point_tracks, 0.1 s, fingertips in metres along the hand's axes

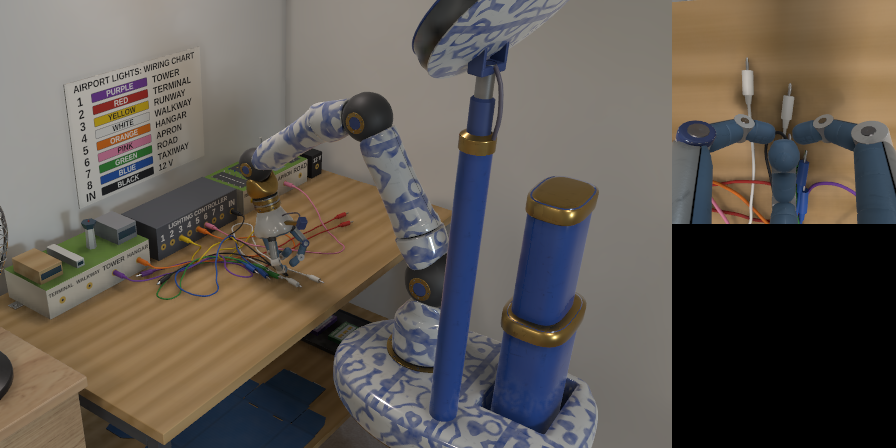R -112 101 1800, 24 92 32, -90 33 -27, 21, tips 0 -18 133, 15 9 132, 18 -10 95. Base. Camera 960, 4 -89 -46
0: (271.4, 219.1, 1.762)
1: (294.0, 264.5, 1.806)
2: (277.2, 270.8, 1.795)
3 thumb: (0.000, -0.018, 0.133)
4 index: (0.015, 0.009, 0.132)
5 middle: (0.018, -0.010, 0.095)
base: (0.000, 0.000, 0.000)

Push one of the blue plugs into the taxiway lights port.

0: (272.9, 220.6, 1.764)
1: (295.5, 266.4, 1.805)
2: (278.5, 272.5, 1.795)
3 thumb: (0.000, -0.018, 0.132)
